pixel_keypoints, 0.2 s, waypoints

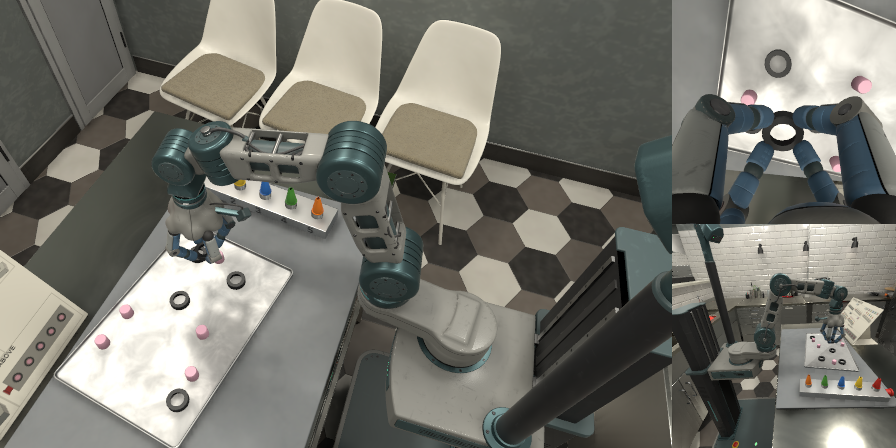R -271 49 1005, -6 61 79, -81 44 -39, 35, tips 0 -27 156, 25 0 157, 0 27 157, -29 0 157. Base. Camera 993, 5 -60 -79

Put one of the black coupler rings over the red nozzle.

R360438538379488531361501537t500506497i487500495m500486494r512500495 B500500500
